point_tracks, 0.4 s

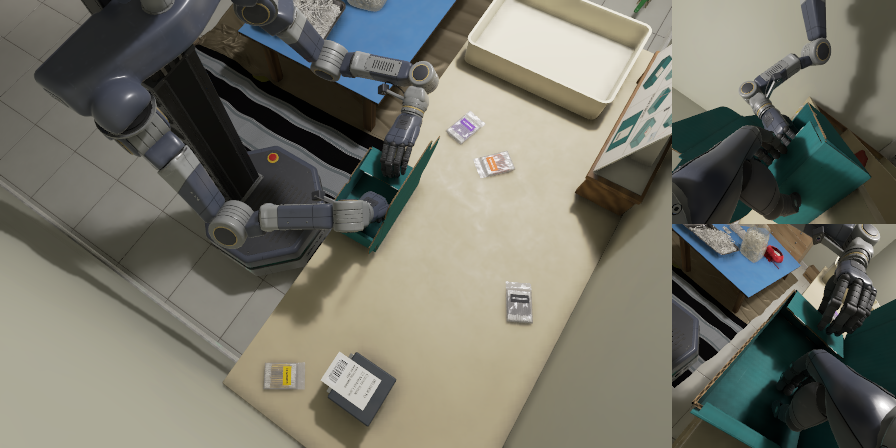R 83 -11 1262, 4 48 88, 53 -75 38, 14, tips 15 32 124, 21 61 125, 4 62 125, -13 62 122, -28 64 109. L 154 -153 1255, 1 83 55, 53 -47 70, 58, tips 14 -12 124, 21 -84 125, 4 -85 125, -12 -82 122, -28 -83 109. Base. Camera 1194, -7 -36 -93
0: (366.9, 194.9, 1.156)
1: (362.8, 223.5, 1.255)
2: (369.3, 214.0, 1.268)
3: (0.015, 0.032, 0.124)
4: (0.021, 0.061, 0.125)
5: (0.004, 0.062, 0.125)
6: (-0.013, 0.062, 0.122)
7: (-0.028, 0.064, 0.109)
10: (396.0, 122.3, 1.188)
11: (399.4, 159.7, 1.282)
12: (386.4, 171.1, 1.227)
13: (0.014, -0.012, 0.124)
14: (0.021, -0.084, 0.125)
15: (0.004, -0.085, 0.125)
16: (-0.012, -0.082, 0.122)
17: (-0.028, -0.083, 0.109)
base: (0.000, 0.000, 0.000)

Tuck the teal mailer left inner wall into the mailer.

0: (367.1, 196.3, 1.167)
1: (361.4, 226.5, 1.263)
2: (370.1, 213.7, 1.281)
3: (0.015, 0.032, 0.125)
4: (0.022, 0.085, 0.128)
10: (392.1, 135.0, 1.180)
11: (398.5, 163.2, 1.286)
12: (387.2, 176.5, 1.258)
13: (0.016, -0.020, 0.124)
14: (0.021, -0.080, 0.125)
15: (0.004, -0.082, 0.125)
16: (-0.012, -0.078, 0.122)
17: (-0.028, -0.080, 0.109)
